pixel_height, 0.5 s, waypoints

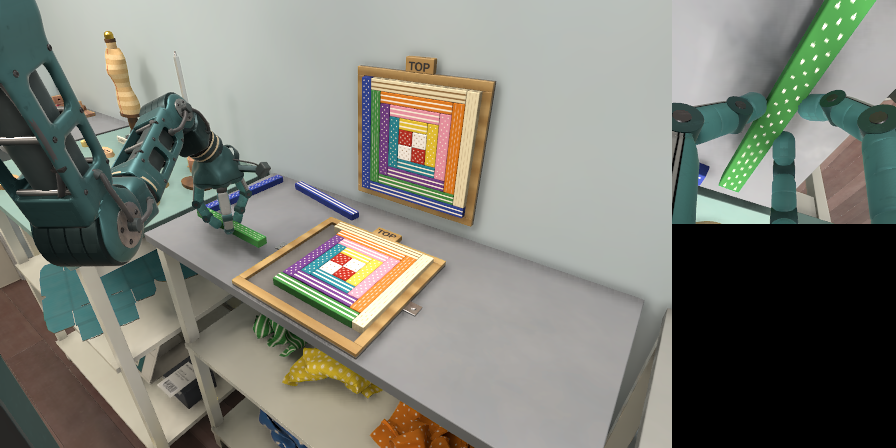R -232 424 718, 0 100 0, -64 0 -77, 27, tips 0 -23 152, 18 10 151, -18 11 151. Base. Camera 472, -2 52 86, 100 3 0

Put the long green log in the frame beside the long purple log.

R246222056500556500485t500511495i491493495m508494496 B500500500
